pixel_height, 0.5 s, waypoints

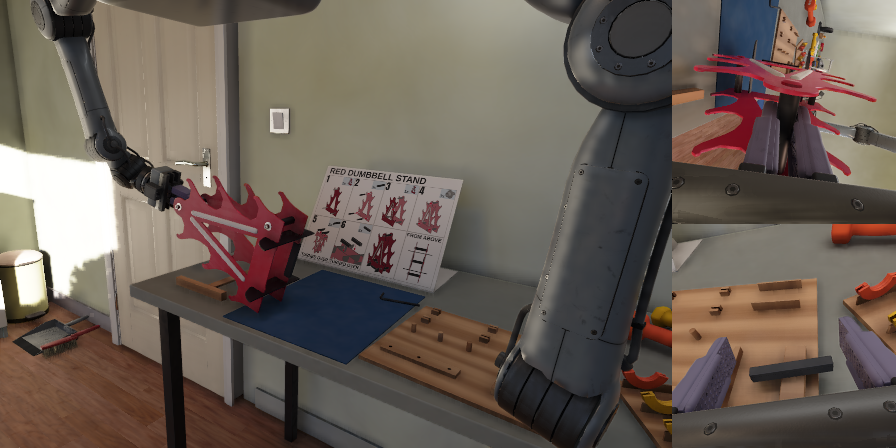R 333 332 555, 42 36 83, 89 0 -45, 94. L -323 205 993, 89 30 -35, 25 -95 -17, 14. Base. Camera 400, 1 24 97, 100 -4 0

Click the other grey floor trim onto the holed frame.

R557362070514521538454 L195203196500500500486
